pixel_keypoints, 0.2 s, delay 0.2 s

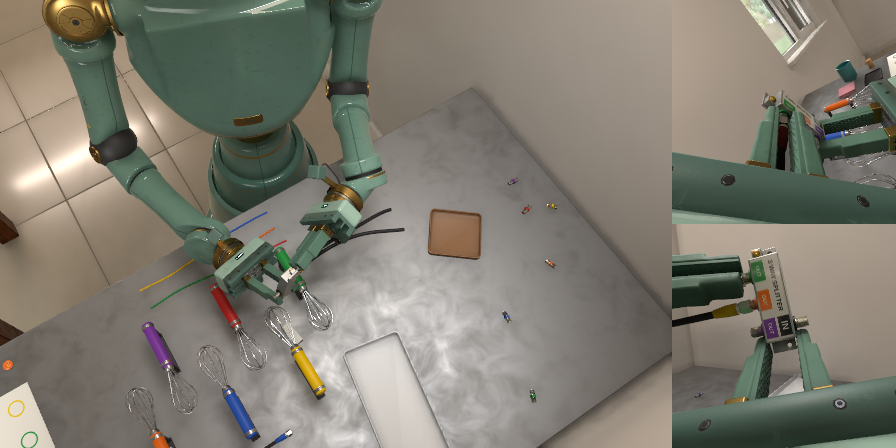R -95 120 1155, 75 41 -52, -65 61 -45, 25. L -61 65 1110, -54 75 -38, -54 4 84, 12. Base. Camera 1337, 0 -40 -92

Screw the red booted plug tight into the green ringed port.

R402554500451593496443605505 L500477503459555499466553503
